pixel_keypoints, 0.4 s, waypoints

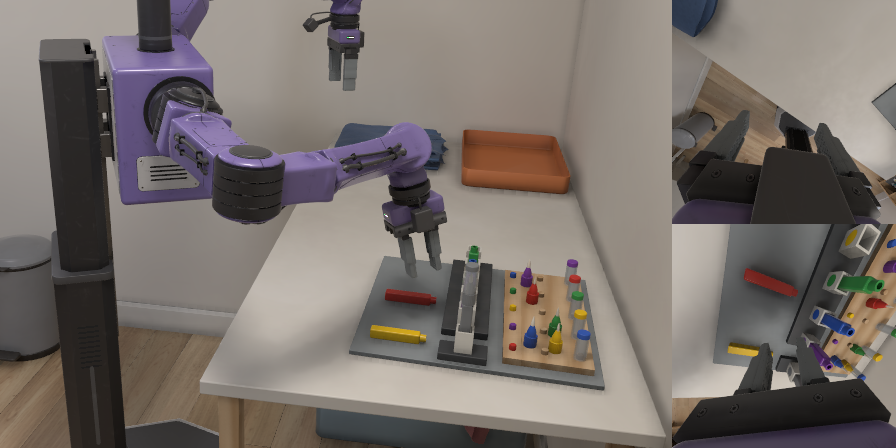R 150 71 1377, 19 92 35, 93 -28 22, 35. L 14 -338 1879, -4 92 38, 31 37 -87, 94. Base. Camera 1506, 4 -92 -38

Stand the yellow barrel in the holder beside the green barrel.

R591502468571606462584588487 L507208500 B500500500
